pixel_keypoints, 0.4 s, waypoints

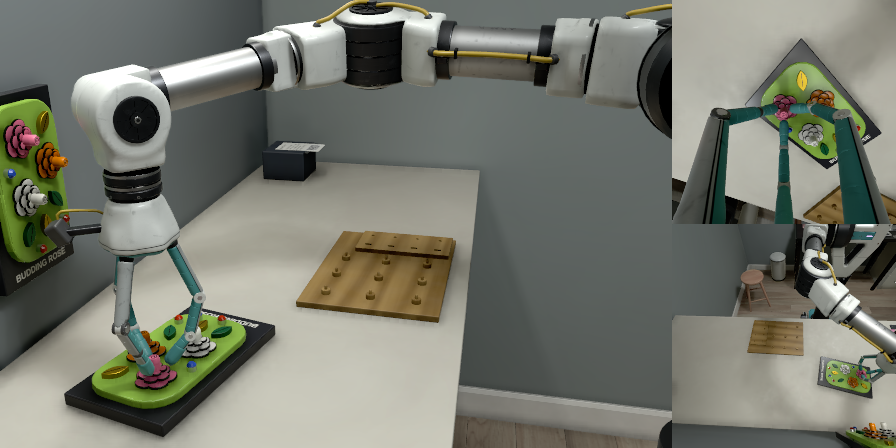R -215 159 781, 1 94 35, 21 -35 91, 21, tips 0 -17 199, 15 8 200, -15 8 200. Base. Camera 1260, -1 -94 -35

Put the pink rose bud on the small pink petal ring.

R306559499311708505324686494t500504501i495497500m503497500 B500501500
